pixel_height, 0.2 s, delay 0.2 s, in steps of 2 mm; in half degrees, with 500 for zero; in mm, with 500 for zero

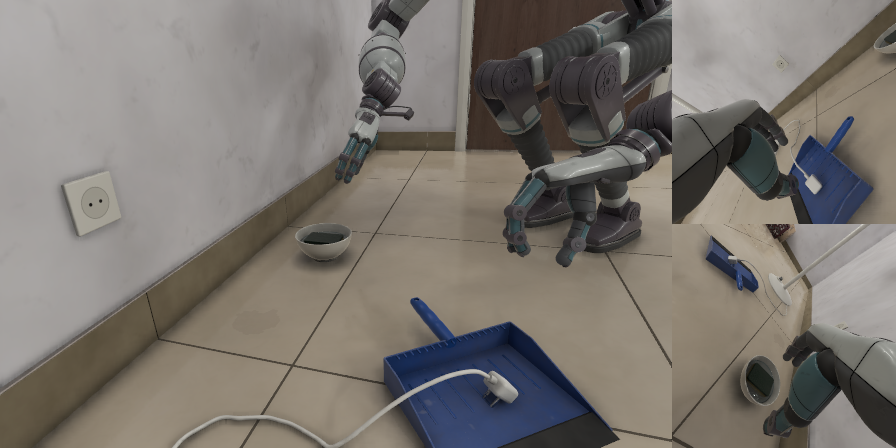R 25 275 1072, -38 92 0, -27 -11 -96, 100, tips 21 -3 153, 30 118 155, 6 118 154. L 289 271 550, -32 91 -28, 94 33 1, 54, tips 21 -21 153, 30 -95 154, 5 -95 155. Camera 486, -2 37 93, 100 6 0

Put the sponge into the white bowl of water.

done
